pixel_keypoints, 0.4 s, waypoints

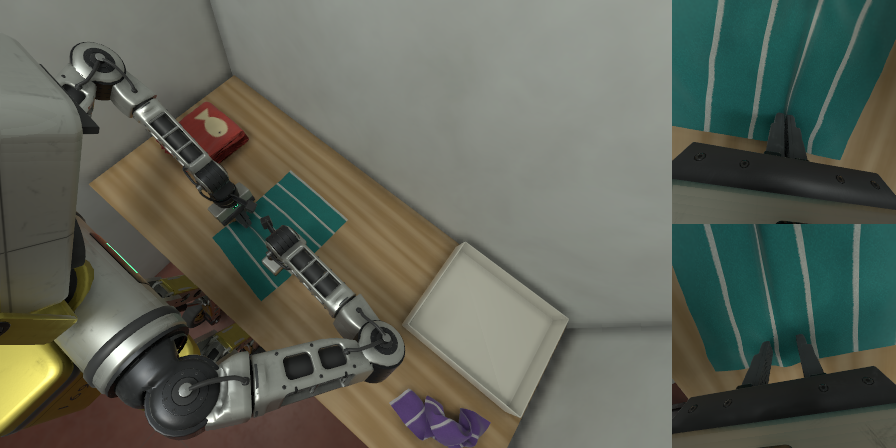R -142 102 855, -13 30 95, 67 -68 30, 34. L -267 -5 896, 14 51 85, -67 68 -30, 2. Base. Camera 1653, 8 -34 -94

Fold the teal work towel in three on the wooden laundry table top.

R445543507440567506454546506 L392461504406502502413491505 B500500500
